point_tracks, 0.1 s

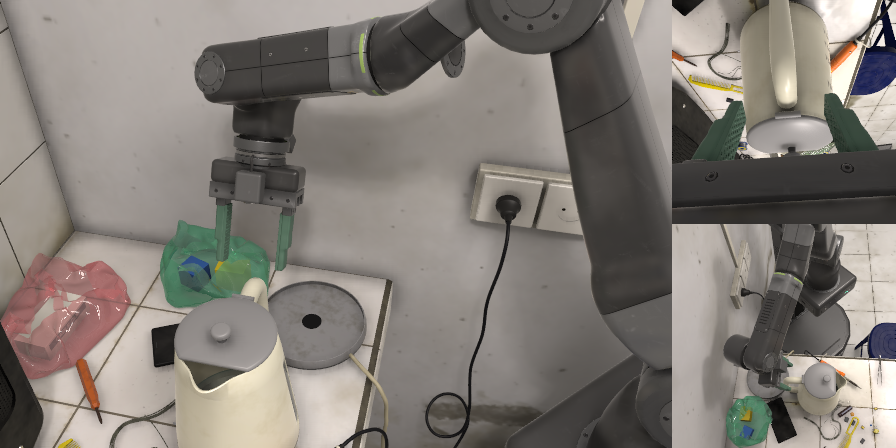R -109 41 819, -11 97 21, 98 14 -15, 67. Camera 789, 2 -77 -64
0: (258.9, 162.5, 0.794)
1: (218.6, 249.5, 0.825)
2: (283.5, 259.7, 0.812)

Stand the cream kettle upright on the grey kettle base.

0: (259.0, 177.3, 0.803)
1: (221.0, 263.0, 0.834)
2: (281.5, 272.8, 0.822)
